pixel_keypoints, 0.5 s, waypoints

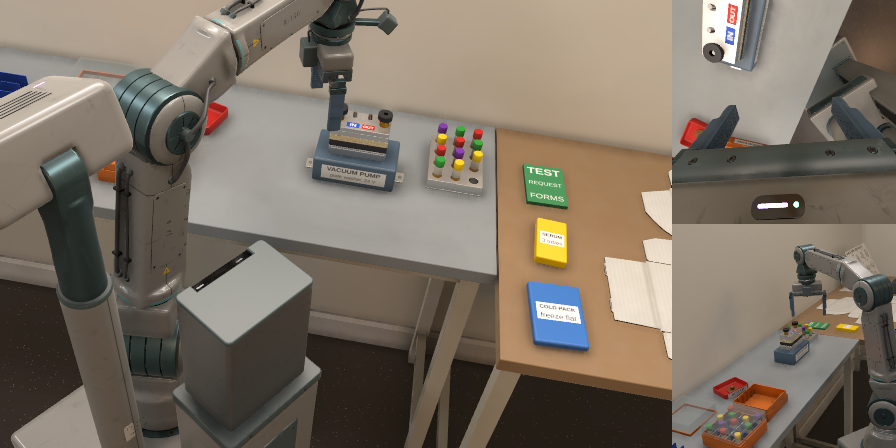R -18 -202 1188, -8 71 70, 24 69 -68, 110. Base. Camera 931, 9 -70 -70

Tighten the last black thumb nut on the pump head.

done
